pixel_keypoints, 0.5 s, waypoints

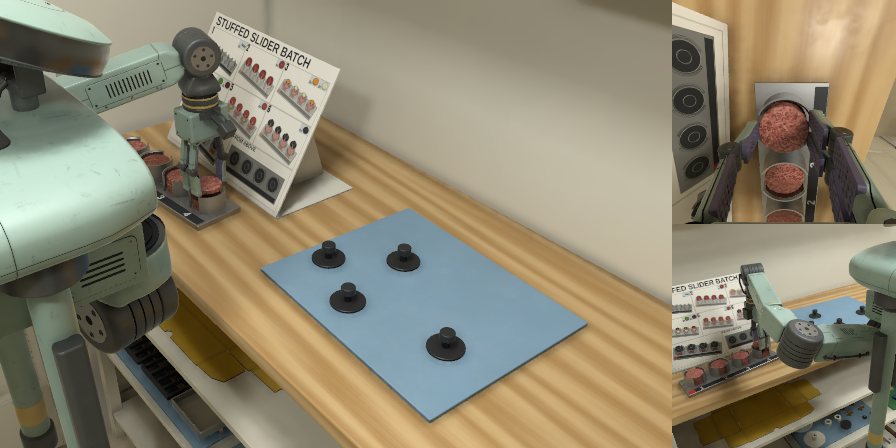R -242 -85 1387, -2 84 54, -70 37 -61, 54. Base. Camera 757, 2 -84 -54

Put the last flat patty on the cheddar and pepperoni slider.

R366346502390422505351447498 B500500500
